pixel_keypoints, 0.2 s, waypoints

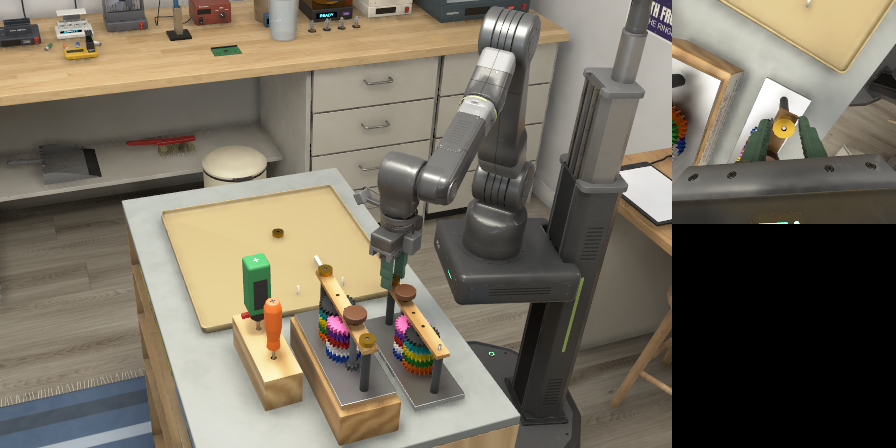R 109 101 1604, -3 84 55, 60 -42 68, 35. Base. Camera 1084, 3 -84 -55

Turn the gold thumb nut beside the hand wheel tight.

R560499500554590498557566503 B500500500
